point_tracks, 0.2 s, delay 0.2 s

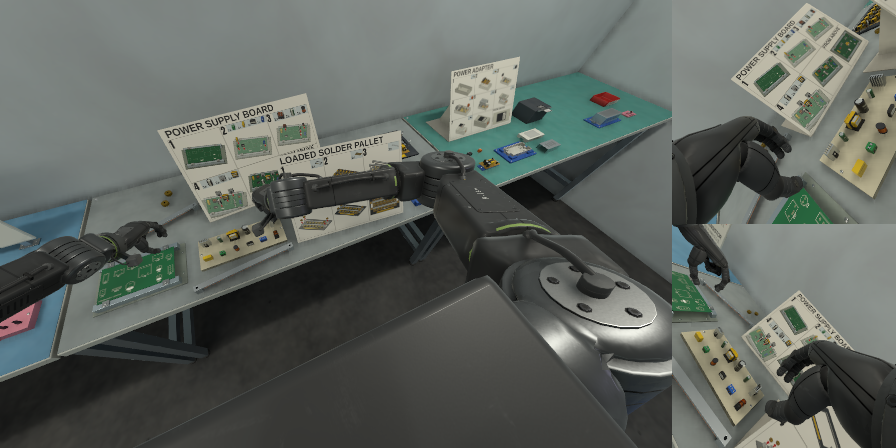R -177 -29 585, -12 45 89, -68 -69 26, 32, tips 13 17 104, 20 62 105, 5 62 105, -8 34 56, -18 33 50. L -485 49 614, -1 41 91, 6 91 -41, 32, tips 13 -17 104, 20 -61 105, 5 -62 105, -8 -34 56, -18 -33 50. Base. Camera 1499, 0 -57 -82
0: (259.0, 184.3, 0.479)
1: (273.2, 218.7, 0.579)
2: (261.2, 205.1, 0.592)
3: (0.013, 0.017, 0.104)
4: (0.020, 0.062, 0.105)
5: (0.005, 0.062, 0.105)
6: (-0.008, 0.034, 0.056)
7: (-0.018, 0.033, 0.050)
10: (120.2, 223.2, 0.504)
11: (155.4, 250.1, 0.603)
12: (160.4, 232.3, 0.625)
13: (0.013, -0.017, 0.104)
14: (0.020, -0.061, 0.105)
15: (0.005, -0.062, 0.105)
16: (-0.008, -0.034, 0.056)
17: (-0.018, -0.033, 0.050)
base: (0.000, 0.000, 0.000)

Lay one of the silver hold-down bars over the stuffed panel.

0: (260.2, 183.9, 0.480)
1: (274.1, 218.4, 0.580)
2: (262.0, 204.7, 0.593)
5: (0.005, 0.061, 0.105)
6: (-0.009, 0.034, 0.055)
7: (-0.018, 0.033, 0.051)
10: (121.1, 222.6, 0.505)
11: (156.0, 249.7, 0.604)
12: (161.0, 231.8, 0.625)
13: (0.013, -0.017, 0.105)
17: (-0.017, -0.032, 0.050)
base: (-0.012, 0.043, 0.002)
